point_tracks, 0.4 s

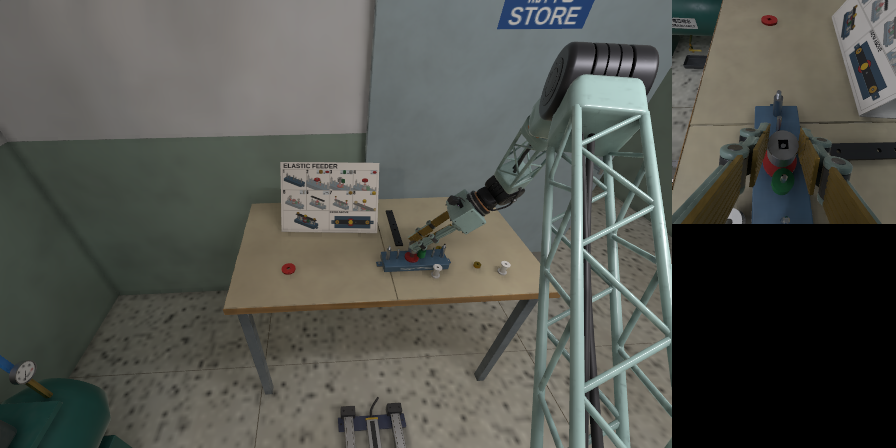R 297 64 1118, -67 53 52, 11 -62 77, 39. Camera 1670, 0 -78 -63
0: (443.3, 223.4, 1.055)
1: (416.1, 245.8, 1.095)
2: (414.6, 235.2, 1.140)

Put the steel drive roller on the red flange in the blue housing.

0: (441.5, 229.9, 1.074)
1: (414.4, 248.2, 1.129)
2: (413.9, 244.5, 1.144)
